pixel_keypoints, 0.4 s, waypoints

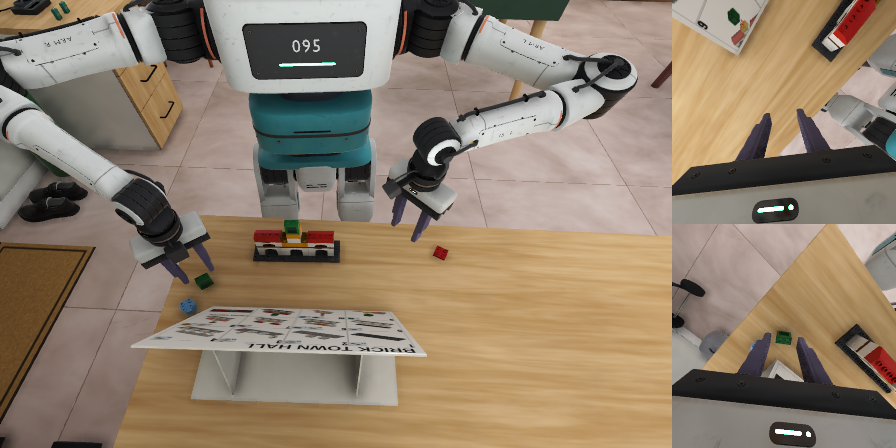R -321 109 738, -1 56 83, 84 -45 31, 48. L 163 9 740, -1 56 83, -69 -61 40, 48. Base. Camera 741, 1 -56 -83

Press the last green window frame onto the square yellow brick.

R341529501346580501375558501 L627480574598514558623532572 B500500500
